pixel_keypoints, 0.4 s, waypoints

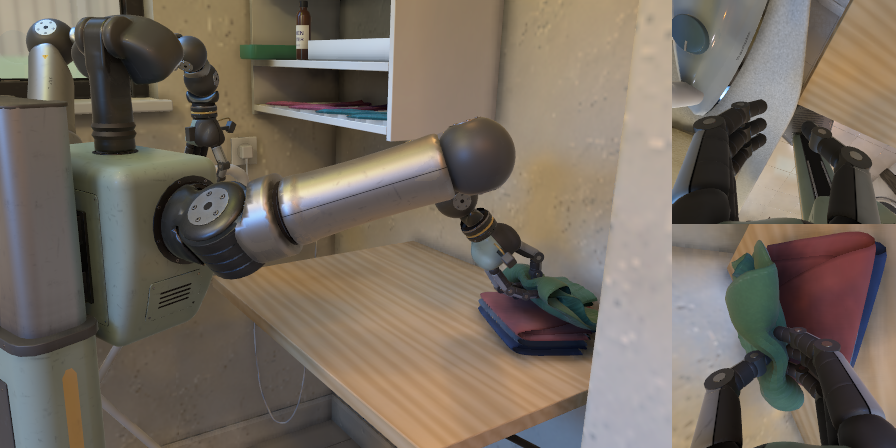R 358 119 1162, 63 72 29, -76 64 6, 9, tips 0 -19 143, 23 -2 145, 0 8 145, -23 1 144. L -297 -102 1460, 2 96 29, 79 16 -59, 40, tips 0 30 145, 23 -28 147, 0 -28 147, -23 -28 147. Camera 499, 1 -97 -26

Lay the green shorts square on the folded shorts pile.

R653528502691595502682605501t500528485i500486492m500486494r500489495 L370358500383436499364432501t500500499i500500500r500500500
